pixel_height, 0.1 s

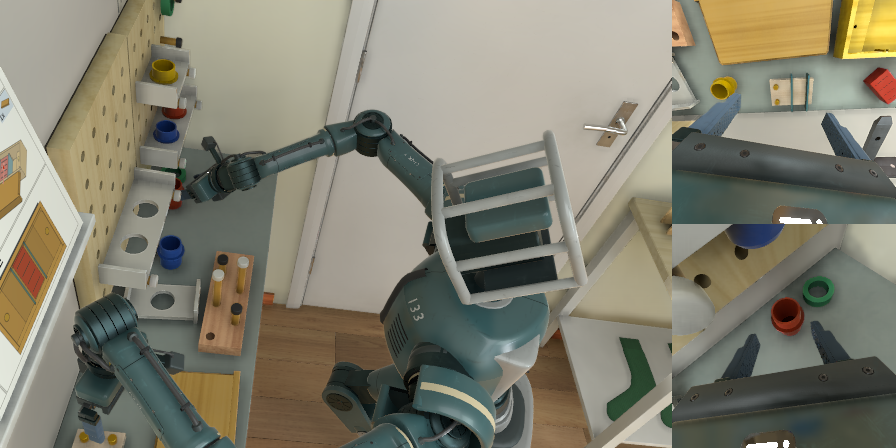R -166 1034 1047, -63 68 38, 51 -1 86, 70. L -168 891 430, 0 100 0, -28 0 -96, 110. Base. Camera 1133, 13 72 68, 98 -18 0

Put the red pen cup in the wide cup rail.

R180182093505500509500 L118398243 B500500500
